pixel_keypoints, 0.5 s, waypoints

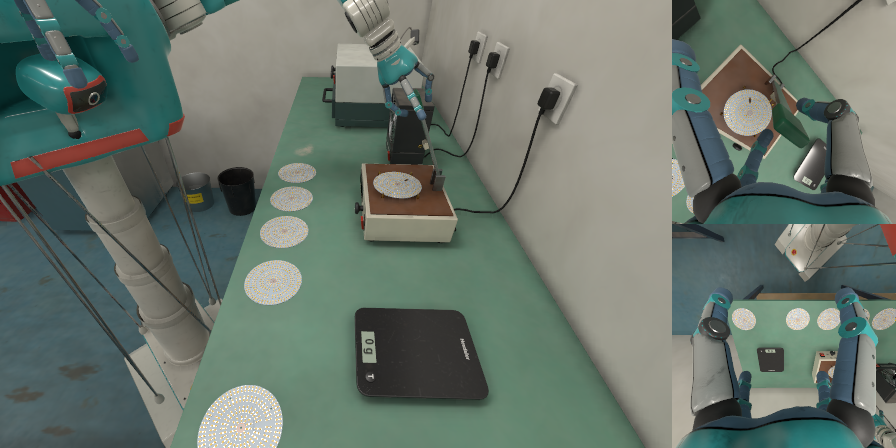R -310 -182 352, -2 76 65, 72 -44 54, 126, tips 0 -73 123, 72 0 123, 0 72 123, -72 0 123. L 179 -269 705, 57 64 52, 82 -43 -37, 41, tips 0 27 124, 96 0 108, 0 -27 123, -96 0 109. Camera 559, 1 -76 -65

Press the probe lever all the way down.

R151093500 L518281544559335537534359541t500500499i500500500m500500500r500500500
